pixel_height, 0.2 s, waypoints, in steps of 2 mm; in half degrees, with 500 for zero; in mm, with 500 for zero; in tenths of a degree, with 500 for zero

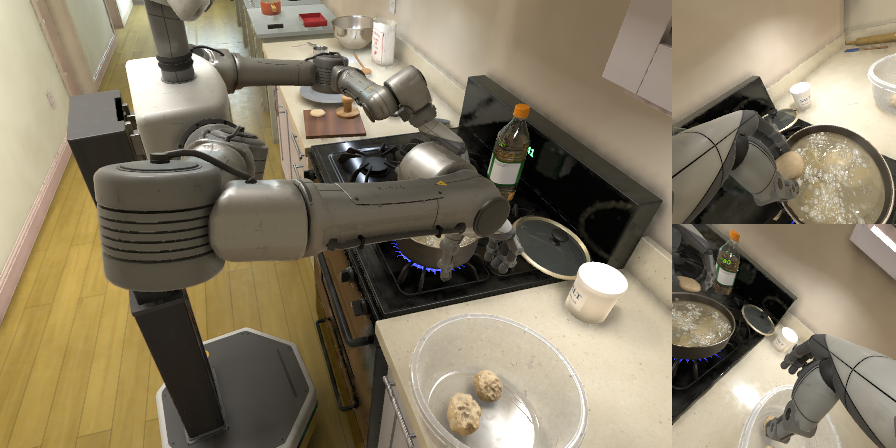R 222 511 520, 0 100 0, 94 0 35, 77, tips 11 4 134, 25 98 136, 6 98 135, -11 98 131. L 247 574 857, -6 97 -24, -98 -1 22, 41, tips 14 -22 134, 25 -79 136, 7 -79 136, -11 -74 131. Base. Camera 1701, 0 63 77, 100 0 0

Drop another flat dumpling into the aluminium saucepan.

R468263595500500500498t500501501i500500500m500500500r500500500 L450202548516501495498t500498500i500501500m500501500r500501500 B500499501
